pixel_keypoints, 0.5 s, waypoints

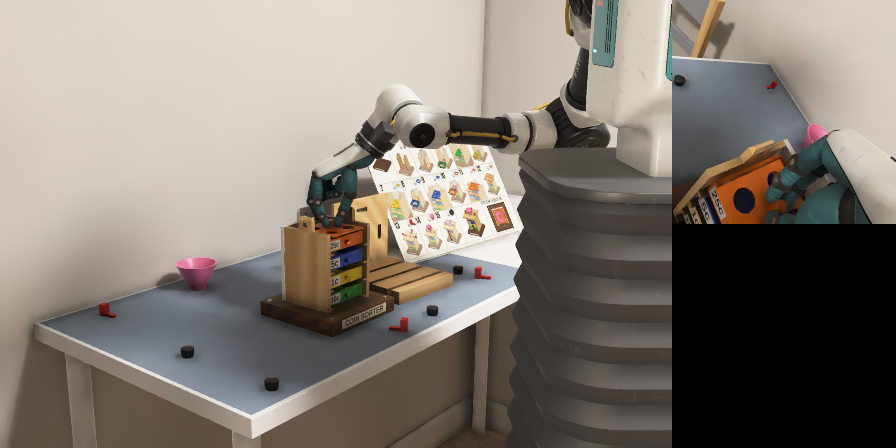R -7 -9 1440, -5 97 23, -99 -8 10, 4, tips 15 38 125, 24 56 126, 7 57 126, -10 42 60, -22 40 54. Base. Camera 516, -1 -97 -24

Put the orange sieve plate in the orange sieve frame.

R494393504495494506484492506t499506498i500498500m500497499r500500500l500500500 B500500500
